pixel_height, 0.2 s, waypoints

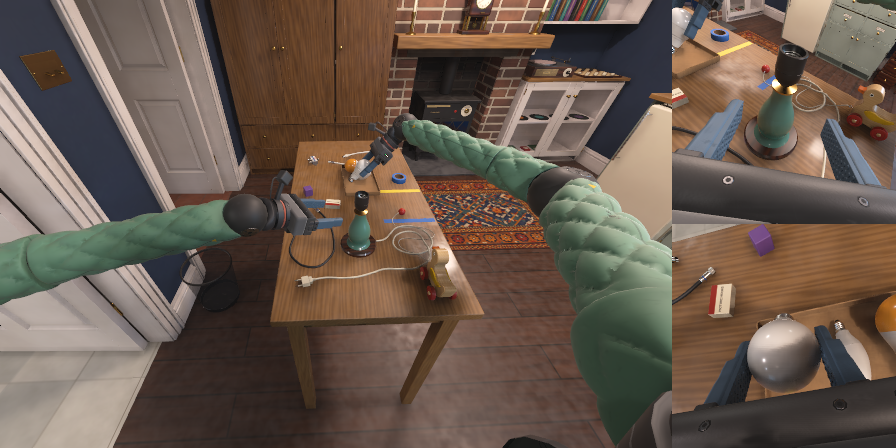R 98 487 891, -67 74 -5, -8 1 100, 58. L -19 412 529, 81 34 48, 51 0 -86, 77. Camera 580, 0 65 76, 100 0 0

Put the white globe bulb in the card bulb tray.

R361168093500500500494 L327212168500500500500
